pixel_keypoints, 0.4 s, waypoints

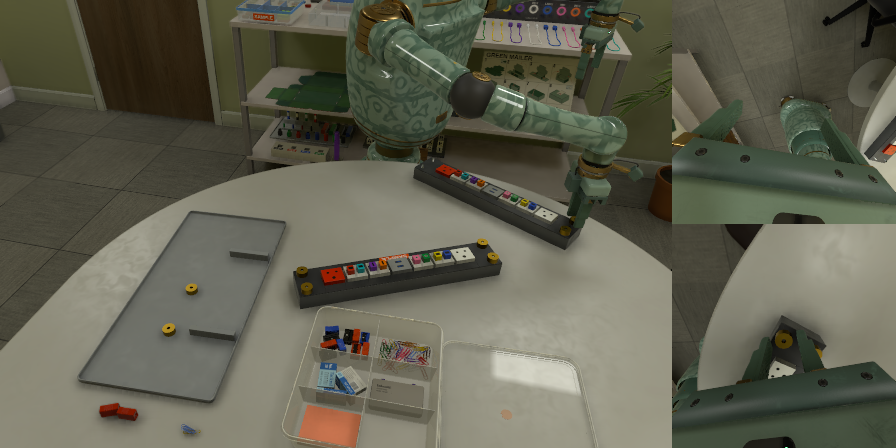R 557 -16 1202, -1 80 60, -4 60 -80, 35. L 713 -439 1463, -1 80 61, -66 45 -60, 110. Base. Camera 763, 1 -80 -61

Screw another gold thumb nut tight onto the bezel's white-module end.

R753422501725482493749495508 L763203500 B500500500
